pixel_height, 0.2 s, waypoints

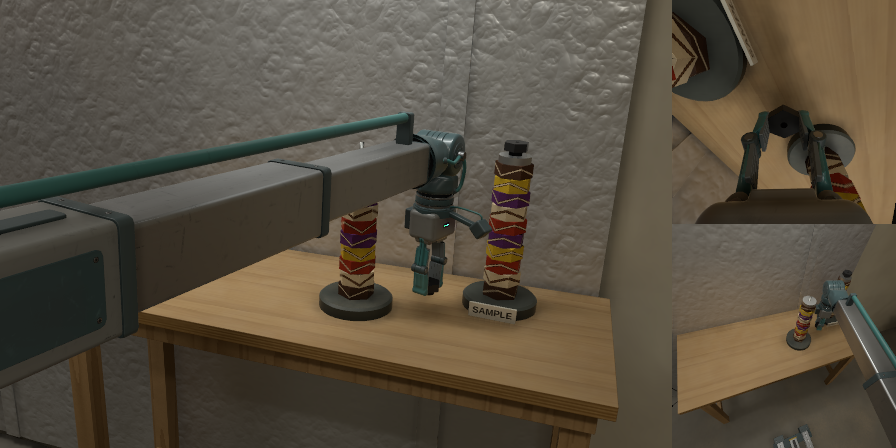R 172 452 1067, 0 100 0, -64 0 -77, 35. Camera 506, 1 31 95, 100 -3 0

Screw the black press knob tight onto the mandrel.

R433247120501488501490
